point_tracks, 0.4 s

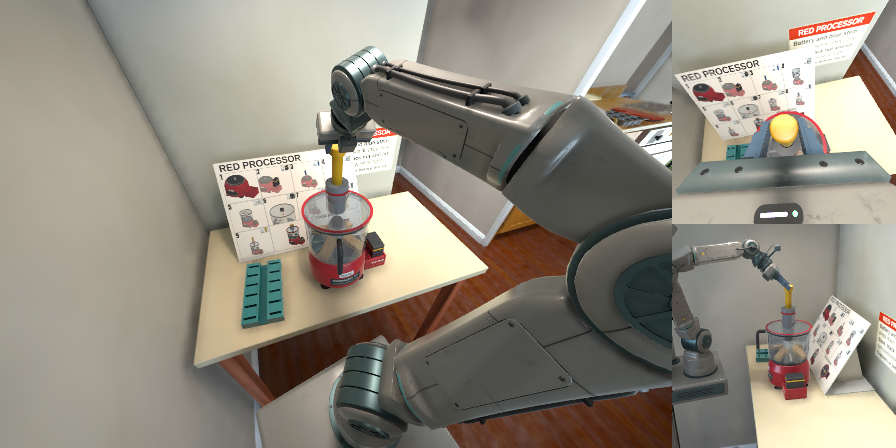R 5 -186 544, -14 8 99, 98 -11 15, 38. Base. Camera 684, 0 -75 -66
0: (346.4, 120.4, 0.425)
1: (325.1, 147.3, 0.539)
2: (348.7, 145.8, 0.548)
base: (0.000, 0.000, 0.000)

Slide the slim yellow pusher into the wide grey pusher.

0: (345.8, 136.7, 0.446)
1: (326.5, 159.3, 0.560)
2: (347.1, 157.8, 0.568)
